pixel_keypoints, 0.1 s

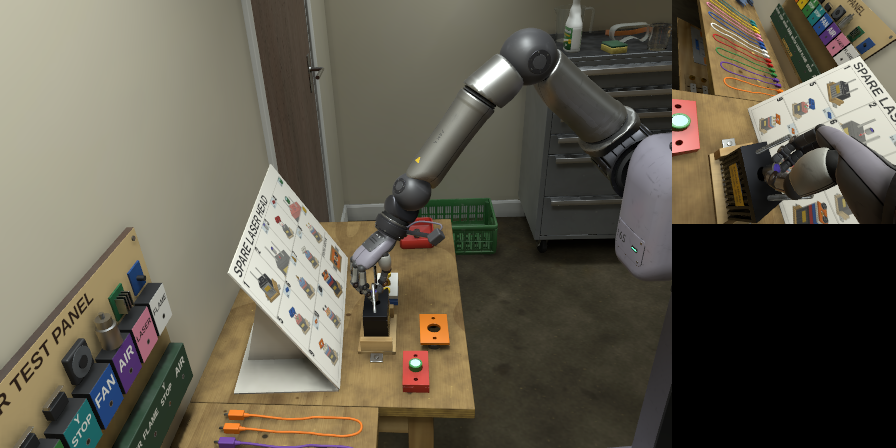R 71 126 1029, 9 86 49, -90 28 -32, 9, tips 13 26 104, 18 49 105, 3 47 106, -11 42 102. Base. Camera 734, -10 -86 -49

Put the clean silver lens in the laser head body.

R532519501541597499532603502t499507498i500497499m501495498r500500500 B500500500
